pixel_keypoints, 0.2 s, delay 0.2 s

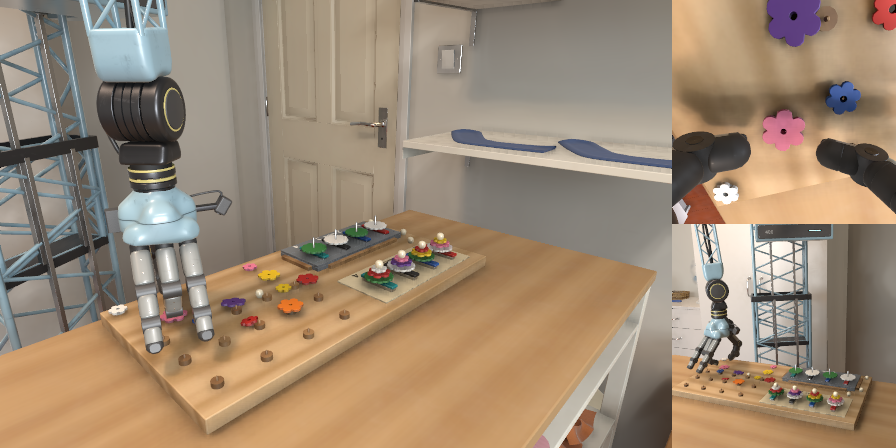R -245 115 665, 0 95 33, 43 29 -85, 47, tips 0 -37 159, 30 124 157, 0 34 161, -30 125 157. Camera 373, -1 -95 -32

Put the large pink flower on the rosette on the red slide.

R327517509335616506340645512t500501499i500499500m500497499r500498501
